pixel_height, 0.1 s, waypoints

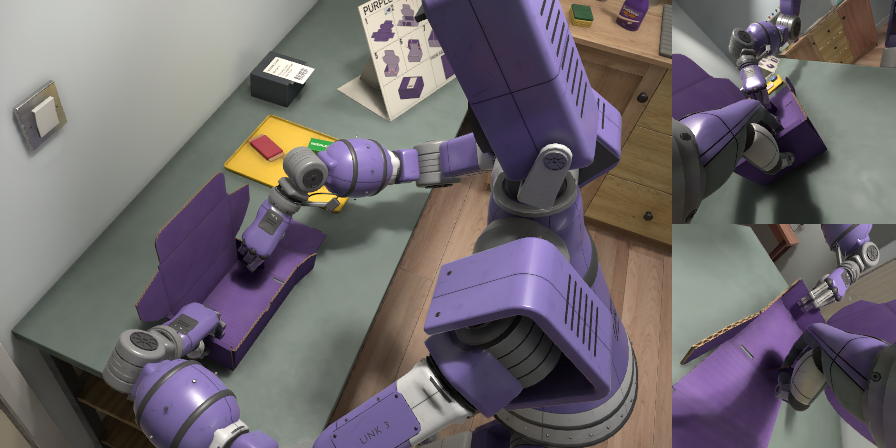R -89 961 739, -32 94 14, -41 0 -91, 0, tips 18 36 107, 20 50 107, 6 45 61, -10 44 55. L -152 948 538, 7 97 22, -44 23 -87, 10, tips 16 -35 123, 23 -60 125, 5 -61 124, -10 -44 55. Base. Camera 994, 6 75 66, 100 -8 0

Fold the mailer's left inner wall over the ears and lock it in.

R252260029500499499500t503516492i504484486m500500501r500500500 L205344045504503493490t503474488i499513494m500512495r500500501 B501500500
